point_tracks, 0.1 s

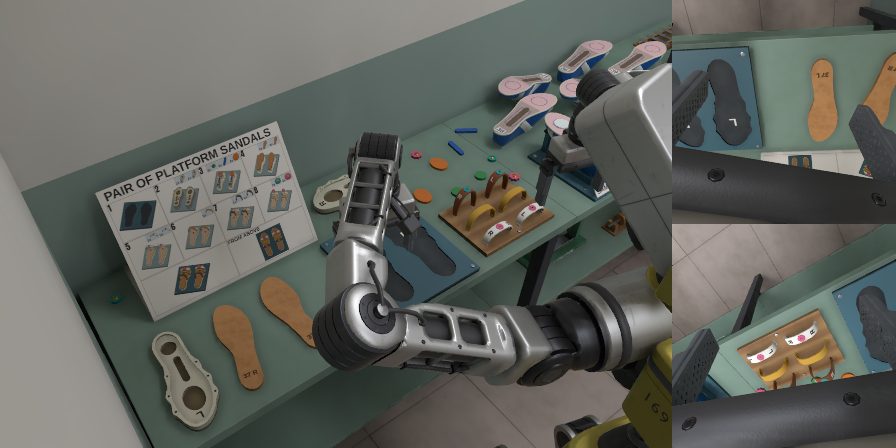R 432 -61 1125, 2 72 70, -95 23 -20, 110. L 67 46 1035, 2 71 70, -95 24 -21, 110. Base. Camera 1060, -3 -71 -70
0: (585.9, 137.1, 1.041)
1: (599.1, 182.3, 1.138)
2: (537.6, 197.7, 1.112)
10: (376.1, 198.0, 0.951)
11: (338.2, 259.8, 1.021)
12: (409.7, 240.8, 1.049)
base: (0.000, 0.000, 0.000)

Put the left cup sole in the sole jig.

10: (366.0, 203.2, 0.946)
11: (327.1, 264.5, 1.015)
12: (398.7, 245.6, 1.046)
